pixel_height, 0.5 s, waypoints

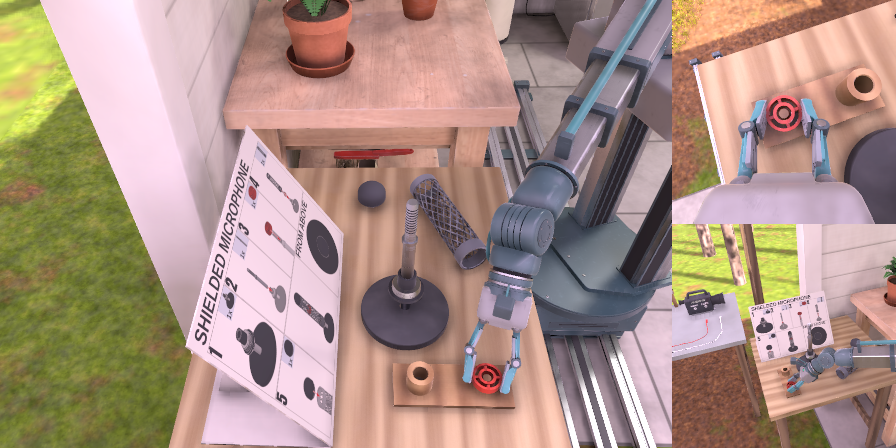R 194 762 419, -24 71 -66, -94 0 35, 42. Camera 794, -3 71 70, 100 4 0

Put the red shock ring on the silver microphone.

R485331126500504500491
